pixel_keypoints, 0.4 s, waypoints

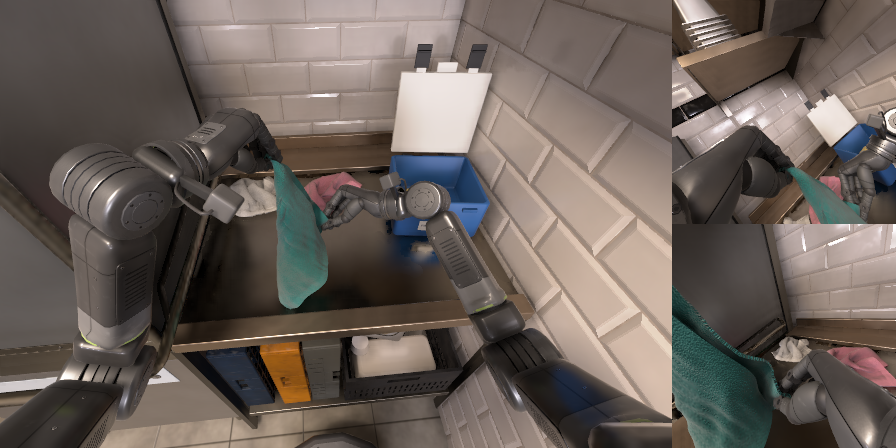R -25 -4 637, -74 61 27, -40 -73 56, 0, tips 15 39 124, 22 50 126, 6 48 125, -12 47 121, -27 49 109. L -100 -101 454, 31 13 94, -29 96 -3, 0, tips 12 -41 124, 22 -51 126, 2 -48 125, -12 -47 122, -27 -49 109. Base. Head -6 46. Camera 1476, 0 -70 -72

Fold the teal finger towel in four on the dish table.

R557434421514492470512480469t505536481i497479489m498490495r500500500l500500500 L390356527433421522438404524t507463480i497523488m502508495r500499500l500500500 B500500500 E500500
